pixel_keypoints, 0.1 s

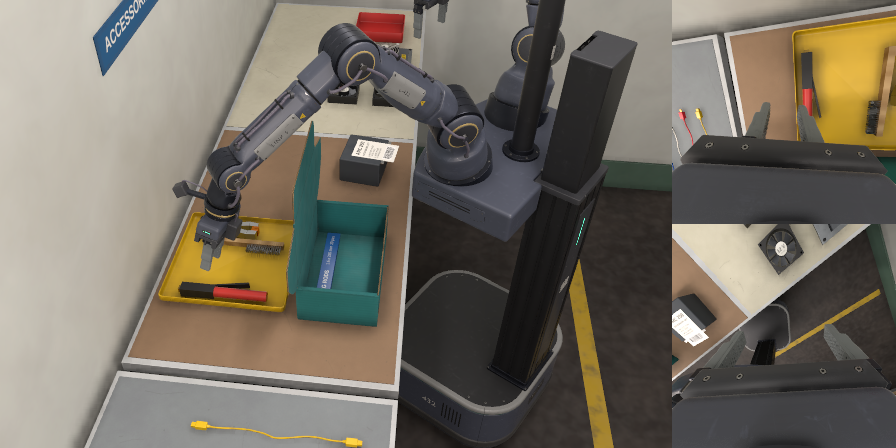R 262 -553 1967, 0 74 67, 63 -52 57, 110. L -260 71 1469, -25 78 58, 29 -51 81, 37. Base. Camera 1199, 0 -74 -67

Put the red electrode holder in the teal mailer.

R596144500579216500605191500 L378483535374538532365561533 B500500500
